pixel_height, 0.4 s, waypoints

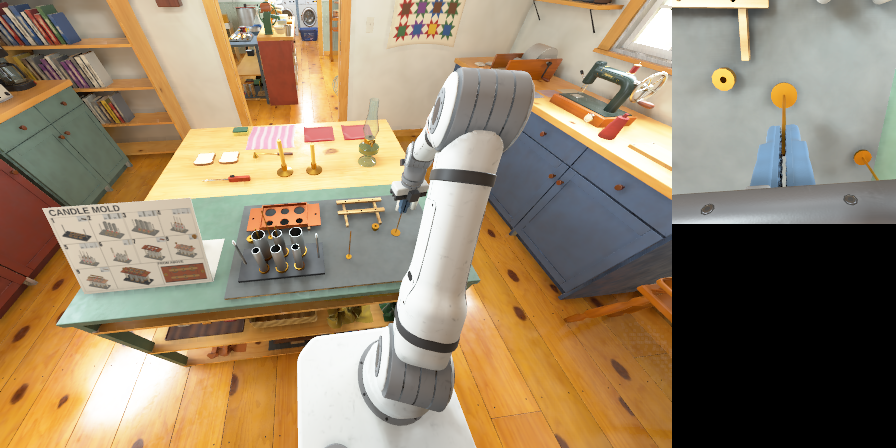R 244 589 583, 0 100 0, 98 0 20, 3. Base. Head -7 49. Camera 739, 0 75 66, 100 0 0

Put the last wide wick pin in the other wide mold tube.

R400201189500501500497 B500500500 E501500
